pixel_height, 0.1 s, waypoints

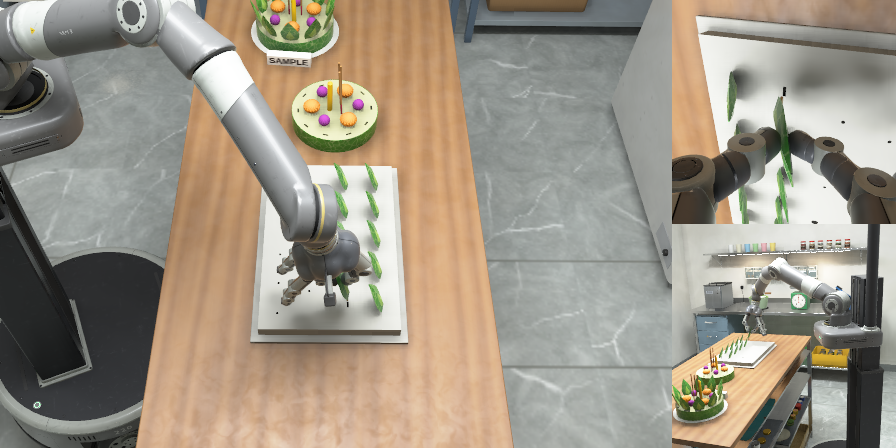R 22 1168 759, 18 96 21, -98 19 -1, 2, tips 0 -14 176, 30 100 175, 0 12 178, -30 106 172. Base. Camera 1293, 1 80 60, 100 -1 0

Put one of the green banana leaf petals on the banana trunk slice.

R337256164500479500498t500508497i500500500m500488495r500501499
